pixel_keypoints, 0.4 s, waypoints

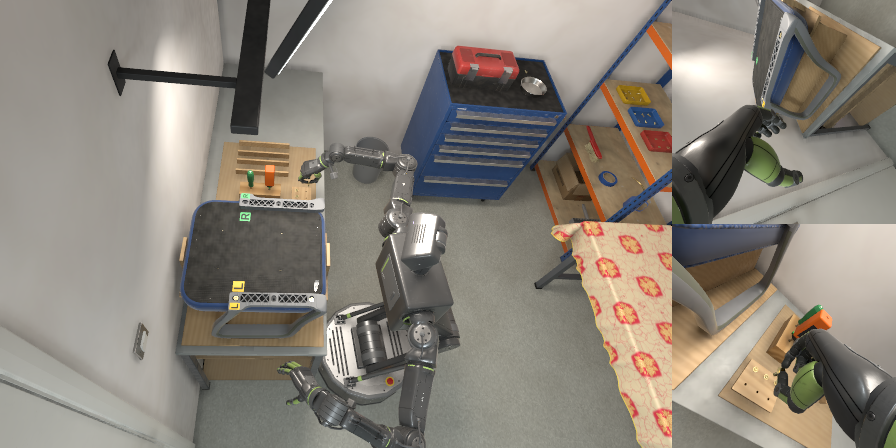R -125 -185 1930, -14 51 85, -98 2 -17, 0, tips 18 34 106, 19 55 108, 7 43 68, -10 41 61, -21 40 55. L -144 497 1308, -68 46 57, 14 84 -52, 73, tips 15 -3 125, 21 -91 126, 4 -91 125, -13 -91 122, -27 -92 108. Base. Camera 2486, 13 -52 -84

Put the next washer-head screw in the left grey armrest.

R476395447477422450469422449t500502498i501498498m500501500r500501499l501499500 L477727500453763502451719498t500501500i500500500m500500500r500501500l500500500 B500500500
